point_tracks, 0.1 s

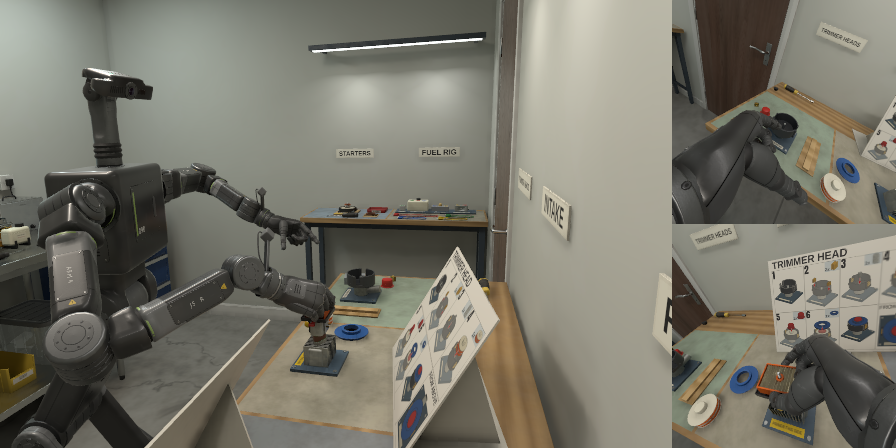R -41 187 1060, 21 52 82, 96 2 -27, 27, tips 14 17 124, 15 74 126, 6 44 67, -10 42 59, -22 41 54. L -114 64 1477, 42 69 -58, -87 13 -48, 72, tips 15 12 123, 16 -105 124, 6 -44 76, -10 -41 66, -21 -39 59. Base. Camera 1420, -3 -98 -20
0: (302.8, 282.7, 0.961)
1: (307.4, 303.8, 1.066)
2: (326.8, 305.2, 1.053)
3: (0.014, 0.017, 0.124)
4: (0.015, 0.074, 0.126)
5: (0.006, 0.044, 0.067)
6: (-0.010, 0.042, 0.059)
7: (-0.022, 0.041, 0.054)
10: (285.9, 217.2, 1.547)
11: (286.1, 245.0, 1.455)
12: (312.1, 240.9, 1.499)
13: (0.015, 0.012, 0.123)
14: (0.016, -0.105, 0.124)
15: (0.006, -0.044, 0.076)
16: (-0.010, -0.041, 0.066)
17: (-0.021, -0.039, 0.059)
base: (0.000, 0.000, 0.000)

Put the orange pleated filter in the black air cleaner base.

0: (302.8, 282.5, 0.961)
1: (310.5, 303.8, 1.064)
2: (323.7, 304.8, 1.056)
3: (0.015, 0.020, 0.124)
4: (0.015, 0.071, 0.126)
6: (-0.011, 0.041, 0.059)
7: (-0.021, 0.041, 0.054)
10: (286.5, 217.8, 1.551)
11: (288.8, 245.8, 1.462)
12: (312.6, 241.6, 1.506)
13: (0.015, 0.007, 0.125)
14: (0.015, -0.095, 0.126)
15: (0.006, -0.043, 0.074)
